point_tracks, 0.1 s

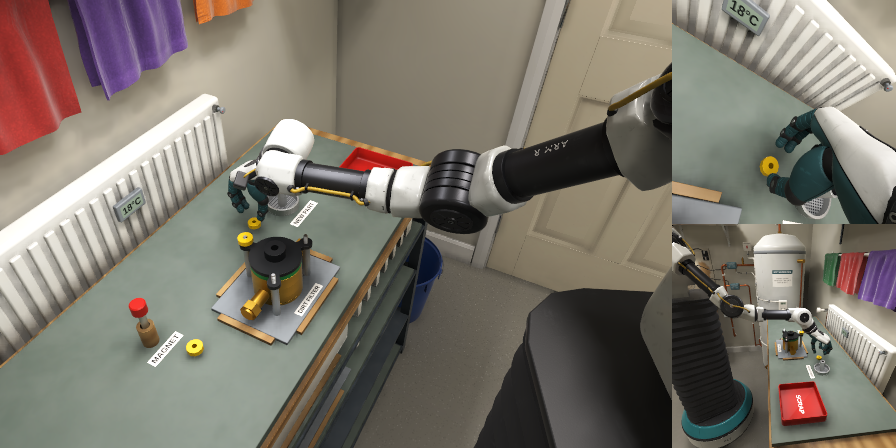R -174 -28 1049, -1 74 67, -79 -42 45, 35, tips 15 22 124, 23 71 125, 7 72 125, -10 41 58, -22 40 53. Base. Camera 756, 2 -74 -67
0: (244.2, 161.5, 0.968)
1: (260.0, 214.8, 1.037)
2: (241.2, 203.8, 1.061)
3: (0.015, 0.022, 0.124)
4: (0.023, 0.071, 0.125)
5: (0.007, 0.072, 0.125)
6: (-0.010, 0.041, 0.058)
7: (-0.022, 0.040, 0.053)
base: (0.000, 0.000, 0.000)

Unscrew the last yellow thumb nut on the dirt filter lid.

0: (241.3, 145.1, 0.931)
1: (257.5, 202.2, 0.998)
2: (239.0, 190.0, 1.026)
3: (0.015, 0.021, 0.124)
4: (0.023, 0.072, 0.125)
6: (-0.010, 0.041, 0.062)
7: (-0.022, 0.039, 0.056)
